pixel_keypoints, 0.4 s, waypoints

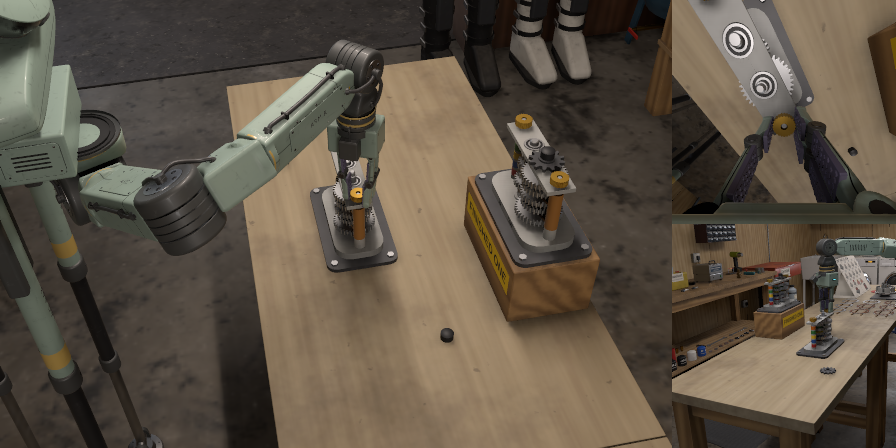R 38 -58 1394, 4 74 68, 95 18 -25, 26. Base. Camera 1054, -4 -74 -68

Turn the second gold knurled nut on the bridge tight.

R519363499504442501537452497 B500500500
